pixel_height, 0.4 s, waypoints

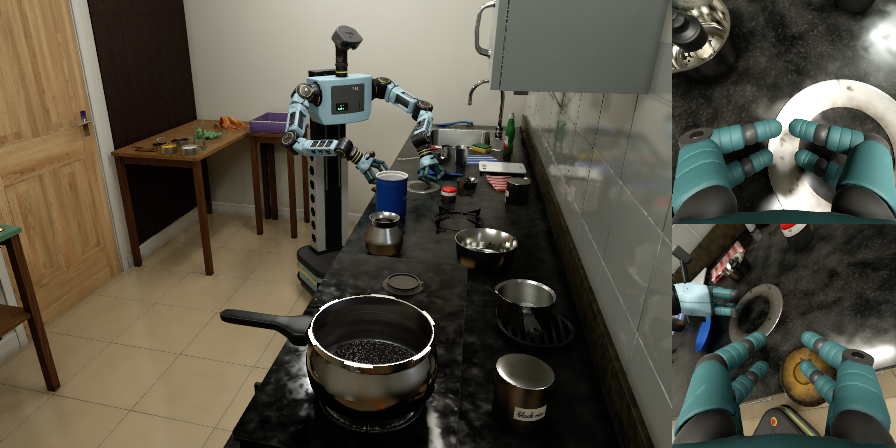R 202 670 2145, 80 60 -3, -39 49 -78, 35, tips 18 -26 131, 19 26 131, -19 26 131, -19 -26 131. L 447 726 2211, 28 83 -48, -86 0 -50, 5, tips 19 12 106, 19 -9 105, -19 -18 110, -19 19 110. Base. Camera 735, 0 38 92, 100 1 0

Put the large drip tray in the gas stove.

R374175066542526461501i500500500m500500500r500500500 L435183008500500500499t500501500i500500500m500509494r500491494 B500500500
